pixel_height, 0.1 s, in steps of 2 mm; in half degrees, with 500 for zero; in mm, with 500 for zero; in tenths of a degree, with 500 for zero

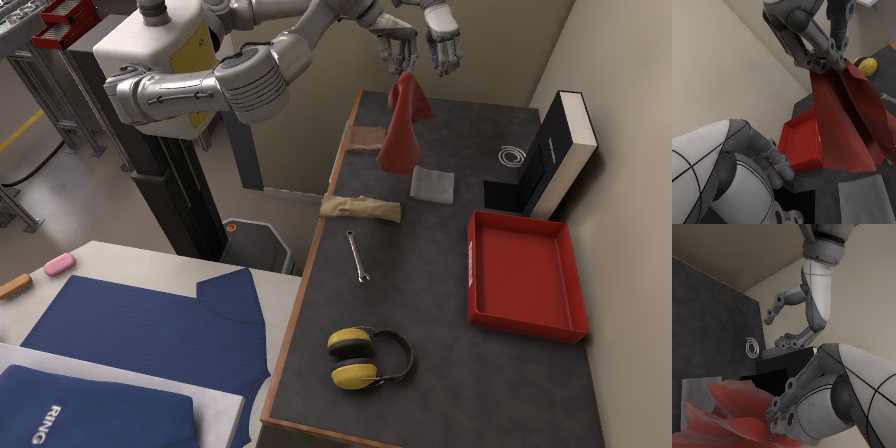R 153 515 870, 22 88 -41, 89 0 46, 0, tips 17 44 135, 27 51 135, 7 54 137, -11 49 130. L 276 560 986, 19 97 -13, -26 17 95, 32, tips 15 -26 134, 25 -75 135, 6 -75 135, -11 -75 131. Base. Camera 1820, -1 78 62, 100 1 0

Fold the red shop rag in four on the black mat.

R400074653505504502500t503527489i494488495m499490495r500500499 L440063633501500499501t500500500i500501500m500500500r500500500 B500500500
